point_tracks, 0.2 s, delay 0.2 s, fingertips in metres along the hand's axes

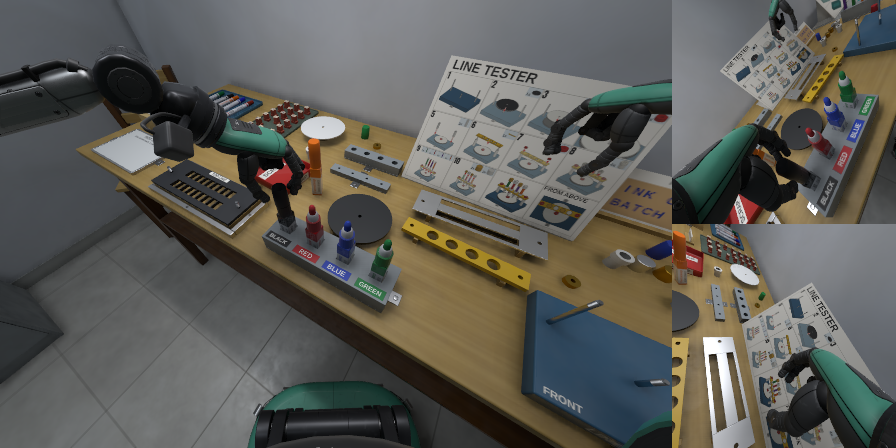R 403 -115 387, 0 63 78, -23 -76 61, 47, tips 15 16 124, 24 78 125, 7 78 126, -10 41 66, -21 39 59. L -103 -58 401, 4 62 78, -87 40 -28, 35, tips 14 -22 124, 23 -72 125, 6 -73 125, -10 -42 58, -22 -41 52. Base. Camera 428, 1 -63 -78
0: (643.2, 77.6, 0.294)
1: (586.7, 168.2, 0.366)
2: (552.8, 145.8, 0.408)
3 thumb: (0.015, 0.016, 0.124)
4 index: (0.024, 0.078, 0.125)
5 middle: (0.007, 0.078, 0.126)
6 ring: (-0.010, 0.041, 0.066)
7 little: (-0.021, 0.039, 0.059)
10: (256.3, 125.8, 0.307)
11: (262.4, 196.1, 0.393)
12: (291.6, 184.9, 0.408)
13 thumb: (0.014, -0.022, 0.124)
14 index: (0.023, -0.072, 0.125)
15 middle: (0.006, -0.073, 0.125)
16 ring: (-0.010, -0.042, 0.058)
17 little: (-0.022, -0.041, 0.052)
base: (0.000, 0.000, 0.000)

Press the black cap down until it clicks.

0: (643.2, 77.6, 0.294)
1: (586.9, 168.3, 0.366)
2: (552.7, 145.7, 0.408)
3 thumb: (0.015, 0.015, 0.124)
10: (255.9, 116.4, 0.297)
11: (260.0, 190.8, 0.382)
12: (292.0, 179.3, 0.399)
13 thumb: (0.014, -0.020, 0.124)
14 index: (0.023, -0.073, 0.125)
15 middle: (0.006, -0.074, 0.125)
16 ring: (-0.010, -0.041, 0.063)
17 little: (-0.020, -0.039, 0.058)
